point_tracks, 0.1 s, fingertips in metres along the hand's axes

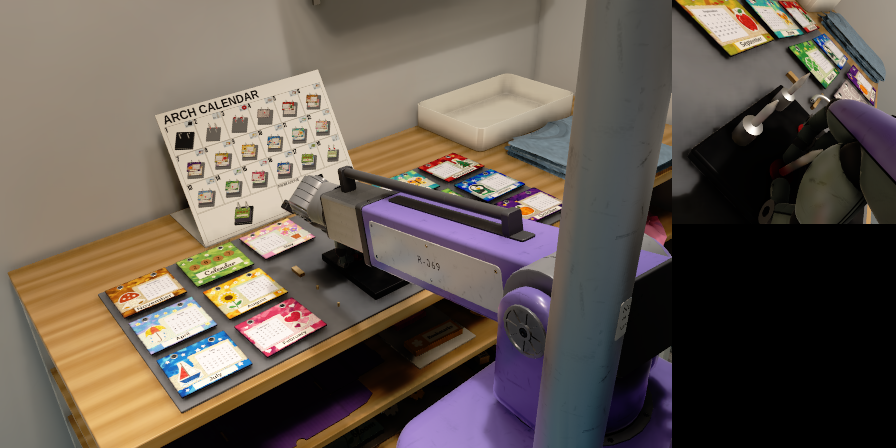R 43 72 1365, 9 84 53, 68 -44 59, 2, tips 18 31 104, 18 62 105, 7 33 79, -8 30 71, -17 31 63. Base. Camera 785, -6 -86 -51
0: (351.8, 207.7, 1.301)
1: (352.7, 261.8, 1.358)
2: (359.9, 256.7, 1.371)
3 thumb: (0.018, 0.031, 0.104)
4 index: (0.018, 0.062, 0.105)
5 middle: (0.007, 0.033, 0.079)
6 ring: (-0.008, 0.030, 0.071)
7 little: (-0.017, 0.031, 0.063)
base: (0.000, 0.000, 0.000)

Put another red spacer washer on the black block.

0: (351.8, 207.7, 1.301)
1: (352.6, 261.9, 1.358)
2: (360.0, 256.6, 1.371)
3 thumb: (0.018, 0.030, 0.104)
4 index: (0.018, 0.063, 0.105)
5 middle: (0.006, 0.034, 0.080)
6 ring: (-0.008, 0.030, 0.072)
7 little: (-0.017, 0.031, 0.064)
